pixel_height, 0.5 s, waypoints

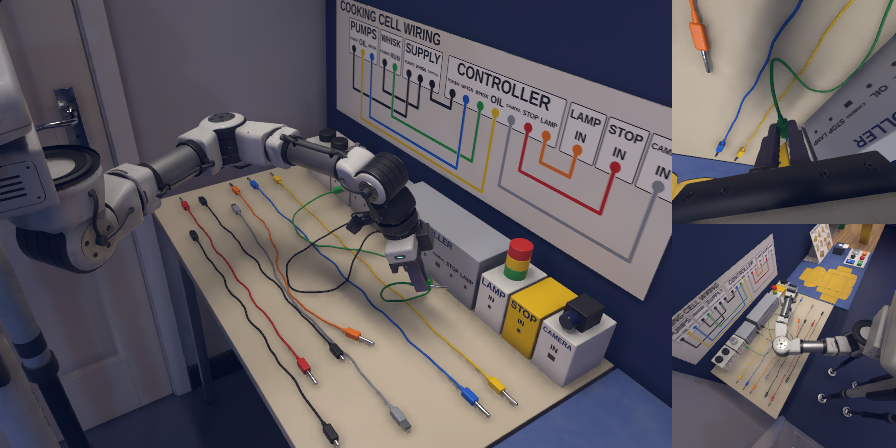R 150 620 743, 35 94 1, 19 -8 98, 13. Base. Camera 715, 0 56 83, 100 0 0

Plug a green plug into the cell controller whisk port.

R386256093495457500487 B500500500
